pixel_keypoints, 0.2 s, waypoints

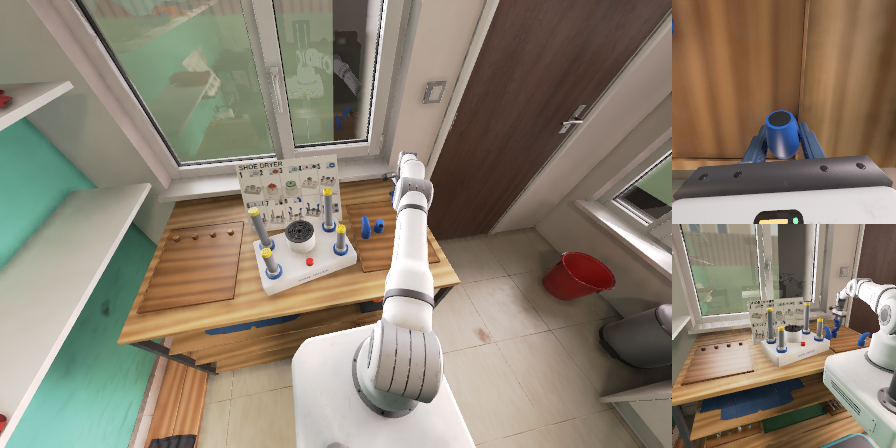R 299 -122 1108, 0 65 76, -25 -73 63, 41. Base. Head -12 49. Camera 790, 0 -66 -75

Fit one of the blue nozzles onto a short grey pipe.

R565427481562461487557452479 B500500500
